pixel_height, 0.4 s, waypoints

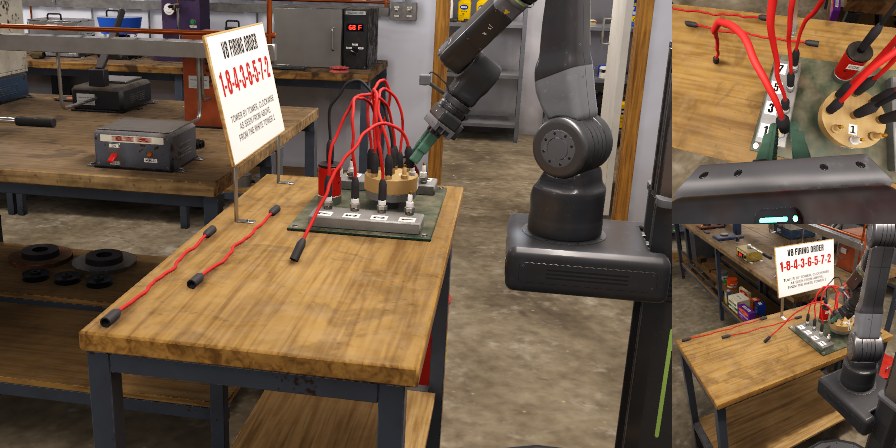R 181 409 1811, -58 81 -3, -7 -1 100, 16. Base. Camera 576, 0 30 95, 100 -2 0

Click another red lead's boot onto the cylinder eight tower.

R416146167497522516484 B500500500
